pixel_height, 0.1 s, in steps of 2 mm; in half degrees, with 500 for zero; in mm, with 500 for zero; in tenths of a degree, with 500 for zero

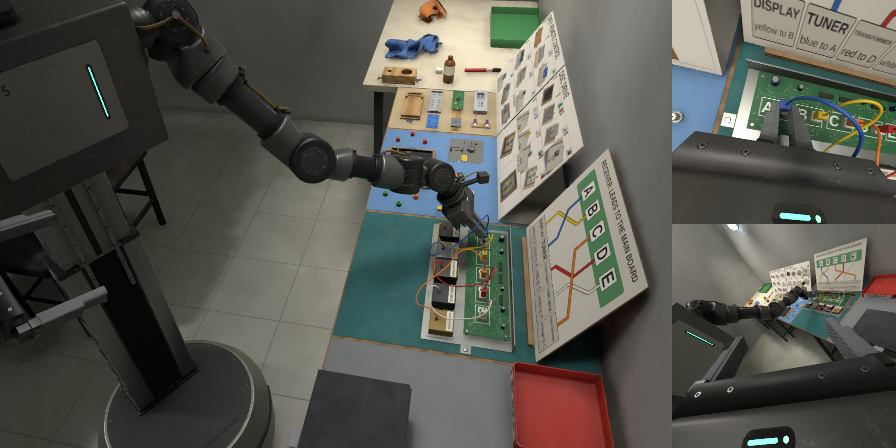R -331 420 413, 63 26 73, 62 39 -68, 110. L 328 916 951, 60 79 -13, -21 0 -98, 14. Base. Camera 1779, -3 68 74, 100 5 0

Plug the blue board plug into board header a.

R067257680 L480230432500500500486 B500500500
